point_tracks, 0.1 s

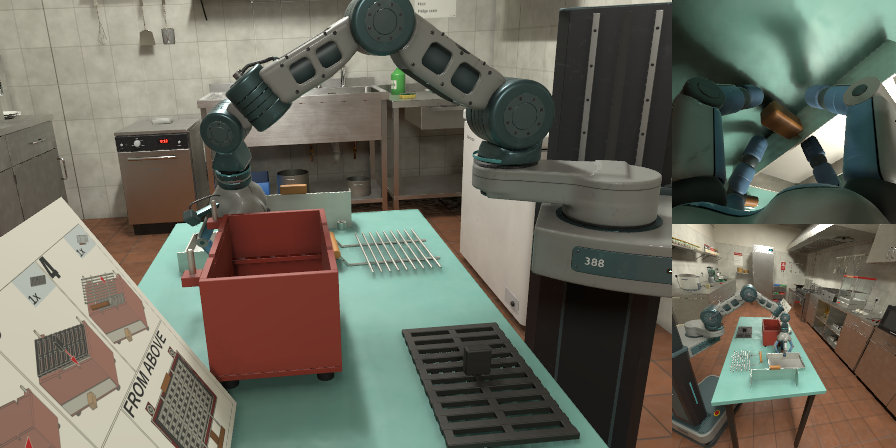R -170 63 1010, 2 84 54, -10 -53 84, 64, tips 0 -42 157, 42 0 157, 0 42 158, -41 0 157. Base. Camera 400, -4 -95 -31
0: (236.1, 200.9, 0.945)
1: (242.4, 270.5, 0.974)
2: (244.5, 244.0, 1.045)
3: (0.000, -0.042, 0.157)
4: (0.042, 0.000, 0.157)
5: (0.000, 0.042, 0.158)
6: (-0.041, 0.000, 0.157)
base: (0.000, 0.000, 0.000)

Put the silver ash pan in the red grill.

0: (236.2, 200.9, 0.946)
1: (242.5, 270.1, 0.975)
2: (244.5, 244.3, 1.044)
3: (0.000, -0.039, 0.157)
4: (0.039, 0.000, 0.157)
5: (0.000, 0.039, 0.158)
6: (-0.039, 0.000, 0.157)
